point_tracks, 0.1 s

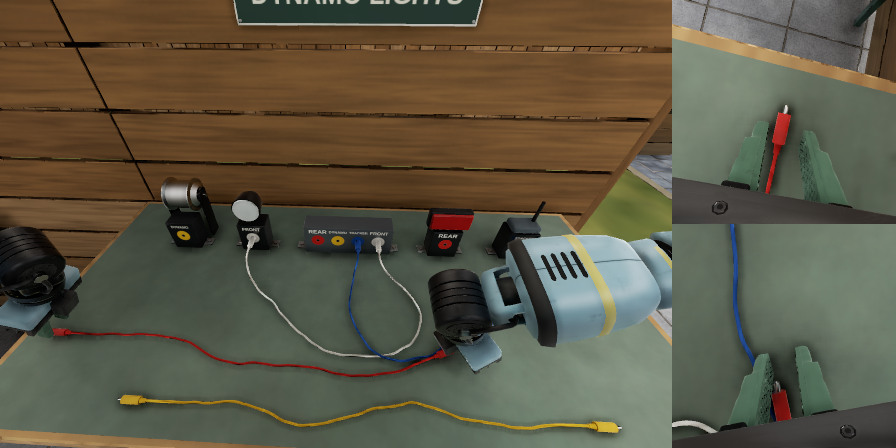R 245 230 525, 39 60 70, 33 62 -71, 22. L -543 189 543, -41 67 61, 4 -66 75, 28. Base. Camera 539, 0 -76 -65
0: (461.7, 324.6, 0.441)
1: (459.6, 336.8, 0.540)
2: (474.4, 357.8, 0.510)
10: (38.0, 288.6, 0.469)
11: (62.1, 310.4, 0.561)
12: (42.2, 333.7, 0.525)
base: (0.000, 0.000, 0.000)

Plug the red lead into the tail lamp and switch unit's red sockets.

0: (459.9, 324.8, 0.447)
1: (458.1, 336.8, 0.546)
2: (472.7, 357.5, 0.517)
10: (40.9, 291.4, 0.476)
11: (63.7, 312.6, 0.568)
12: (44.2, 335.7, 0.532)
